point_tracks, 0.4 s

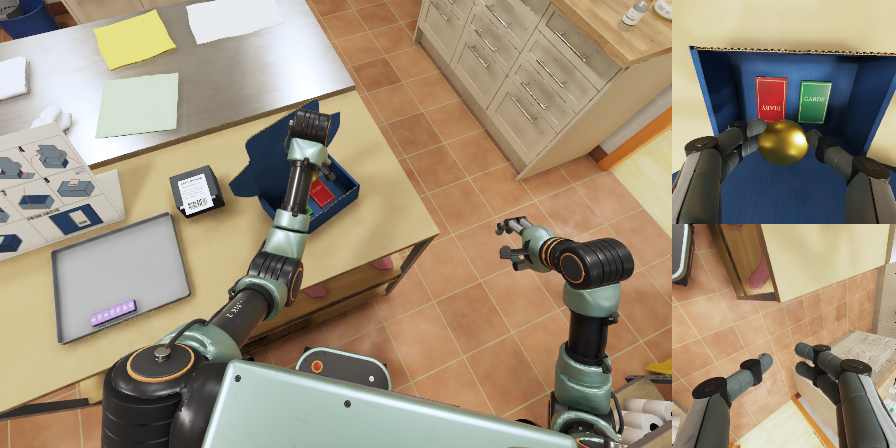R 383 37 734, -5 -10 99, -14 -98 -11, 24, tips 0 -21 145, 12 20 147, -12 20 146. L -71 -129 901, -8 29 95, -78 58 -25, 46, tips 0 33 145, 12 -27 146, -12 -35 147. Base. Camera 1780, 2 -41 -91
0: (542.0, 249.0, 0.615)
1: (506.6, 249.0, 0.737)
2: (504.9, 229.9, 0.732)
3: (0.000, -0.021, 0.145)
4: (0.012, 0.020, 0.147)
5: (-0.012, 0.020, 0.146)
10: (309.9, 154.5, 0.786)
11: (299.7, 182.6, 0.892)
12: (318.9, 169.6, 0.909)
13: (0.000, 0.033, 0.145)
14: (0.012, -0.027, 0.146)
15: (-0.012, -0.035, 0.147)
base: (0.000, 0.000, 0.000)

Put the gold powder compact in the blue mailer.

0: (542.0, 249.4, 0.614)
1: (506.6, 249.4, 0.736)
2: (504.9, 230.1, 0.731)
10: (321.3, 162.1, 0.861)
11: (312.4, 187.3, 0.966)
12: (325.8, 177.8, 0.981)
13: (0.000, 0.022, 0.143)
14: (0.012, -0.024, 0.146)
15: (-0.012, -0.021, 0.144)
